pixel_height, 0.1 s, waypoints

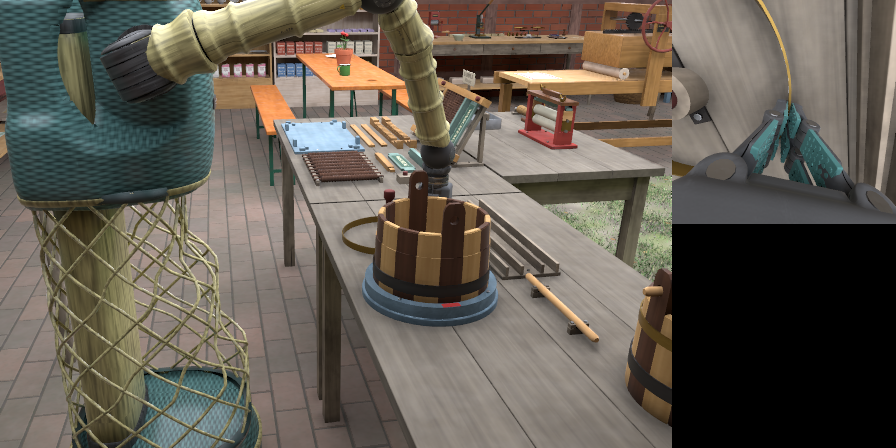R 261 643 1577, 0 100 -1, 94 0 -34, 4. Base. Camera 666, 0 36 93, 100 -1 0

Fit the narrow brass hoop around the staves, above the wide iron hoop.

R433221065500499500496 B500500500
